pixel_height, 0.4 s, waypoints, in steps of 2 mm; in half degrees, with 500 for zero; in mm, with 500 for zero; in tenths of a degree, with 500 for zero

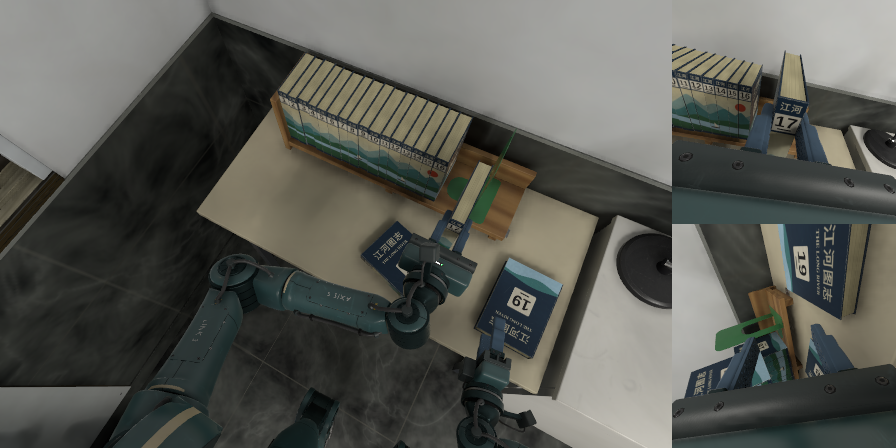R 254 817 94, 35 36 87, -13 93 -33, 62. L 168 648 262, 48 21 85, 87 1 -49, 26. Base. Camera 1695, -6 92 38, 100 7 0

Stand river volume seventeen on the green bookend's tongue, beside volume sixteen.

R491311440499500501500 L455194511501500499474 B500500500
